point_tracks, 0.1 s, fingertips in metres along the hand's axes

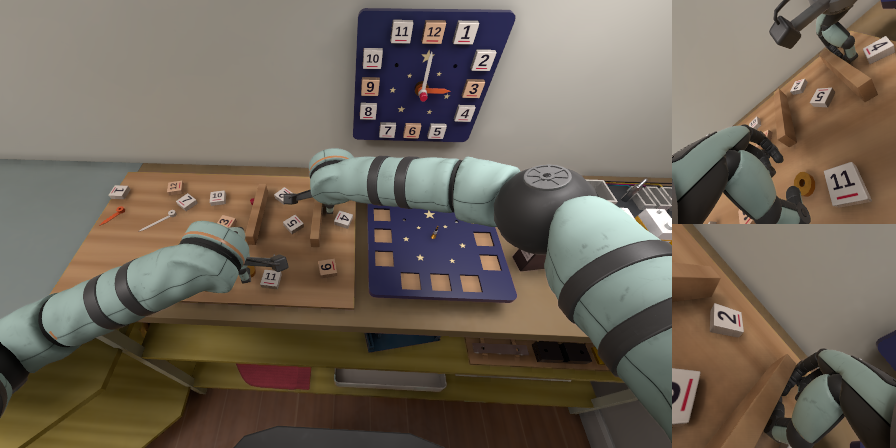R -13 -44 706, 1 61 79, 1 -79 61, 4, tips 14 26 91, 16 48 92, 5 37 55. L -164 71 577, 1 61 79, 29 76 -58, 20, tips 14 -17 90, 14 -62 91, 5 -37 62. Base. Head 3 44. Camera 541, -1 -61 -79
0: (327.5, 162.1, 0.611)
1: (328.8, 207.4, 0.699)
2: (329.1, 199.3, 0.713)
3 thumb: (0.014, 0.026, 0.091)
4 index: (0.016, 0.048, 0.092)
5 middle: (0.005, 0.037, 0.055)
10: (225.6, 221.7, 0.482)
11: (245.9, 271.5, 0.565)
12: (243.1, 253.1, 0.589)
13 thumb: (0.014, -0.017, 0.090)
14 index: (0.014, -0.062, 0.091)
15 middle: (0.005, -0.037, 0.062)
base: (0.000, 0.000, 0.000)
head: (0.049, 0.766)

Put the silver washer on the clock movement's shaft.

0: (326.9, 158.6, 0.603)
1: (328.3, 204.3, 0.692)
2: (328.6, 197.4, 0.704)
3 thumb: (0.015, 0.031, 0.089)
4 index: (0.017, 0.043, 0.090)
5 middle: (0.005, 0.037, 0.054)
10: (225.6, 221.6, 0.482)
11: (245.9, 271.5, 0.565)
12: (243.1, 253.1, 0.589)
13 thumb: (0.014, -0.016, 0.090)
head: (0.050, 0.765)
